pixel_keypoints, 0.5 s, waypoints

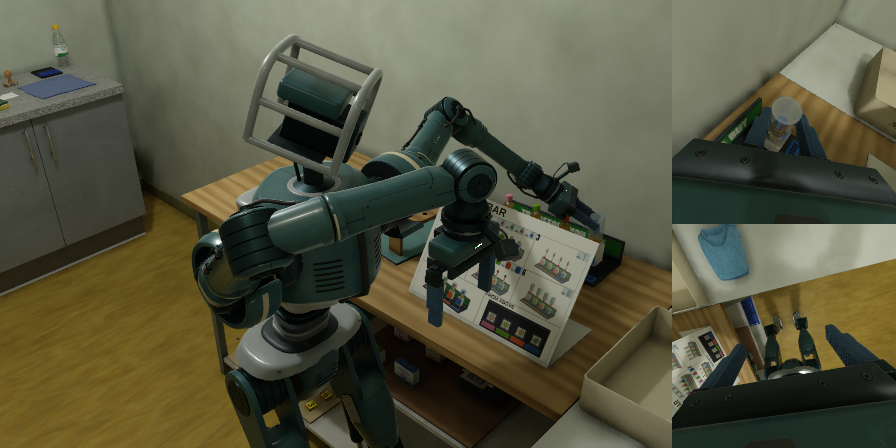R 189 114 1041, 4 86 50, -72 37 -58, 110. L 676 -7 1799, 82 58 -2, -36 48 -80, 36. Base. Camera 1073, -4 -86 -50

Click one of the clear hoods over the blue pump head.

L718458502754504504756492500
